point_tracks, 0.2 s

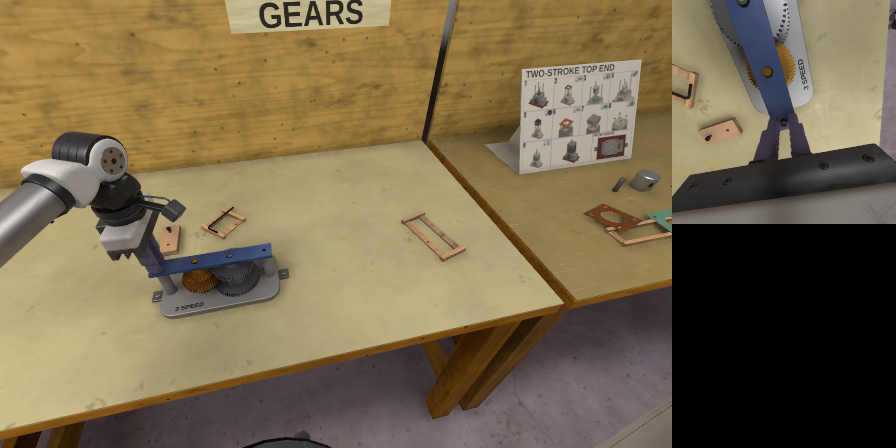R -338 72 586, 0 73 68, 17 67 -72, 15. Base. Camera 556, 0 -73 -68
0: (124.9, 213.1, 0.504)
1: (156.3, 254.6, 0.598)
2: (151.7, 268.8, 0.573)
base: (0.000, 0.000, 0.000)

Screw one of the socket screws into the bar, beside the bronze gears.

0: (124.5, 213.0, 0.503)
1: (151.0, 255.7, 0.595)
2: (156.7, 266.9, 0.575)
